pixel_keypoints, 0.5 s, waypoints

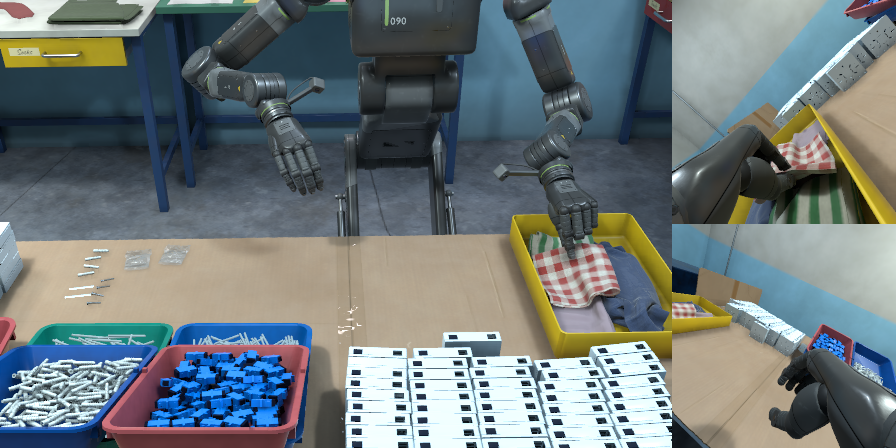R -42 -78 1365, 34 91 22, 20 16 -97, 32, tips 15 23 124, 21 70 125, 4 71 125, -13 71 122, -28 73 109. L 437 51 1322, 15 99 -1, 1 1 100, 0, tips 14 -37 125, 17 -52 126, 6 -45 63, -10 -43 56, -22 -42 51. Base. Camera 808, -1 -85 -53

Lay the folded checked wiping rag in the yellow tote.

R455350500475436502479440498t500500500i500500500m500500500r500500500l500500500 L722443499730538501735539496t500500498i499496499m500501509r500502507l500501504 B500500500
